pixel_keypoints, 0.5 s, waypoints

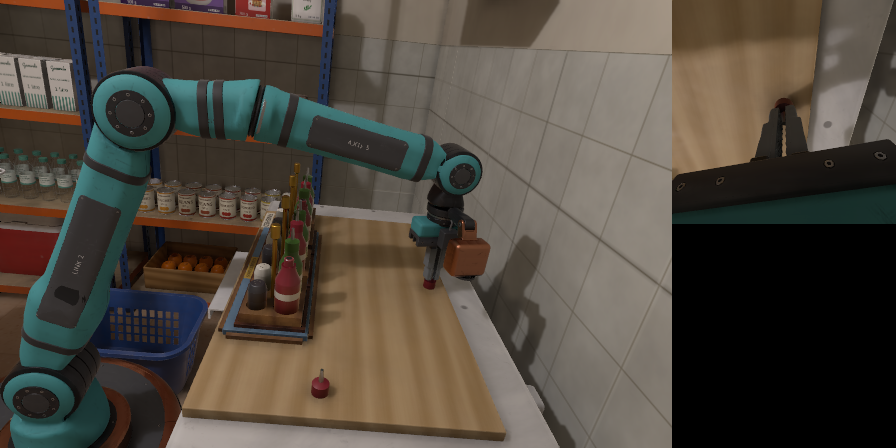R 198 102 882, -9 91 40, 97 0 24, 6. Camera 472, 9 -91 -39

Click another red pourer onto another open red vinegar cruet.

R605482495589563496599562494
